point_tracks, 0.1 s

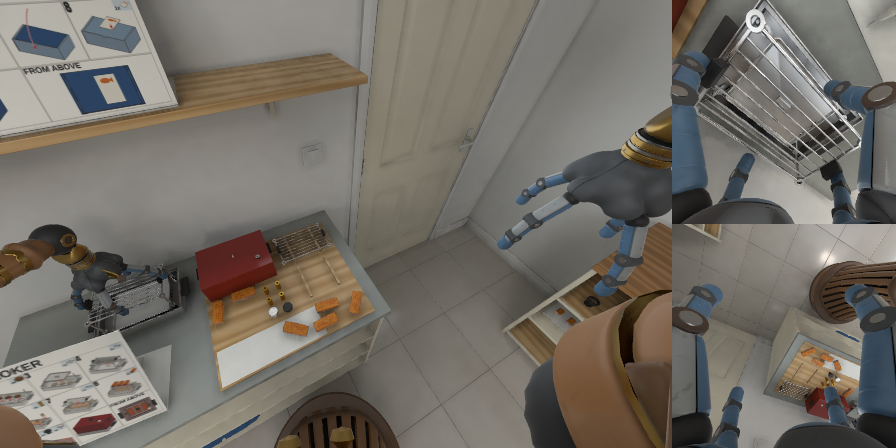R 436 24 480, 0 66 75, -99 9 -8, 195, tips 0 -110 179, 109 0 179, 0 109 179, -109 0 179. L -722 228 838, 0 66 75, 45 67 -59, 140, tips 0 80 179, 122 0 173, 0 -80 179, -121 1 173. Base. Camera 905, 0 -66 -75
0: (608.9, 188.6, 0.390)
1: (607.1, 230.1, 0.489)
2: (506.1, 241.0, 0.472)
3: (0.000, -0.110, 0.179)
4: (0.109, 0.000, 0.179)
5: (0.000, 0.109, 0.179)
6: (-0.109, 0.000, 0.179)
10: (98.5, 271.6, 0.748)
11: (122.6, 310.1, 0.791)
12: (125.1, 271.2, 0.885)
13: (0.000, 0.080, 0.179)
14: (0.122, 0.000, 0.173)
15: (0.000, -0.080, 0.179)
16: (-0.121, 0.001, 0.173)
base: (0.000, 0.000, 0.000)

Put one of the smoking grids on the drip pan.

0: (609.3, 188.7, 0.390)
1: (607.3, 230.3, 0.489)
2: (506.4, 241.1, 0.471)
10: (98.4, 271.6, 0.747)
11: (122.5, 310.1, 0.790)
12: (124.9, 271.2, 0.884)
14: (0.106, 0.000, 0.180)
15: (0.000, -0.079, 0.178)
16: (-0.105, 0.001, 0.180)
